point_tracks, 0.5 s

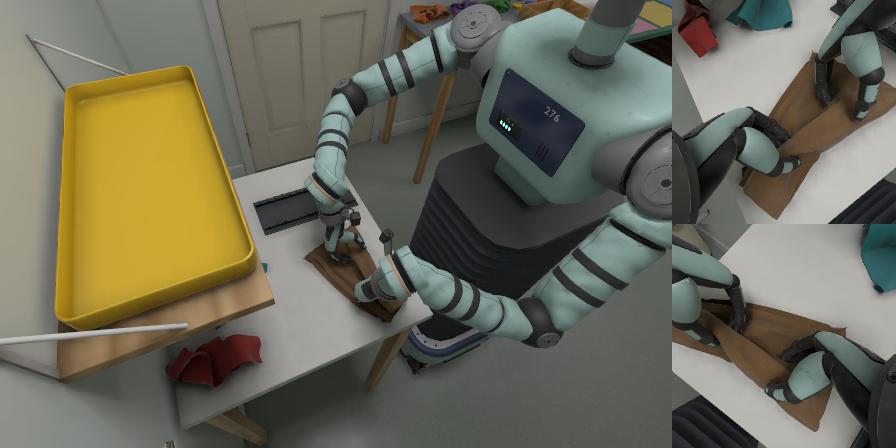R 48 67 798, 72 40 57, -65 68 34, 28, tips 13 20 104, 18 60 105, 4 61 105. L 87 137 752, 34 9 94, 82 -52 -24, 18, tips 12 -25 104, 18 -54 105, 3 -56 105. Base. Camera 709, 3 -59 -80
0: (317.4, 231.7, 0.730)
1: (362.2, 244.4, 0.790)
2: (348.7, 257.7, 0.806)
3: (0.013, 0.020, 0.104)
4: (0.018, 0.060, 0.105)
5: (0.004, 0.061, 0.105)
10: (359.4, 289.5, 0.640)
11: (380.9, 280.2, 0.748)
12: (366.7, 288.3, 0.757)
13: (0.012, -0.025, 0.104)
14: (0.018, -0.054, 0.105)
15: (0.003, -0.056, 0.105)
base: (0.000, 0.000, 0.000)

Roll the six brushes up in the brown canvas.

0: (316.0, 233.2, 0.731)
1: (362.0, 244.3, 0.788)
2: (348.3, 258.2, 0.807)
3: (0.013, 0.018, 0.104)
4: (0.018, 0.061, 0.105)
5: (0.003, 0.061, 0.105)
10: (357.4, 290.4, 0.640)
11: (380.8, 279.9, 0.746)
12: (366.9, 288.1, 0.757)
13: (0.013, -0.025, 0.104)
